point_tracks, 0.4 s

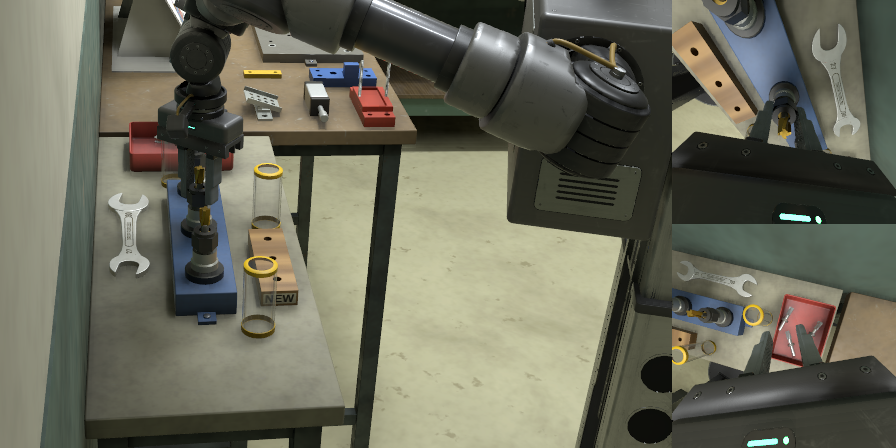R -242 -259 1705, -41 89 20, -59 -42 68, 34. L -191 -46 1491, -7 87 48, -89 -28 37, 29. Base. Camera 786, 7 -87 -48
0: (212.3, -8.9, 1.681)
1: (191.9, 66.6, 1.687)
2: (175.3, 55.8, 1.724)
10: (199.5, 110.9, 1.434)
11: (183.9, 185.5, 1.501)
12: (213.5, 194.9, 1.482)
base: (0.000, 0.000, 0.000)

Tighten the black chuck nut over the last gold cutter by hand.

0: (212.2, -9.0, 1.682)
1: (191.8, 66.5, 1.687)
2: (175.1, 55.7, 1.724)
10: (198.9, 110.9, 1.435)
11: (198.0, 186.9, 1.501)
12: (198.3, 193.4, 1.483)
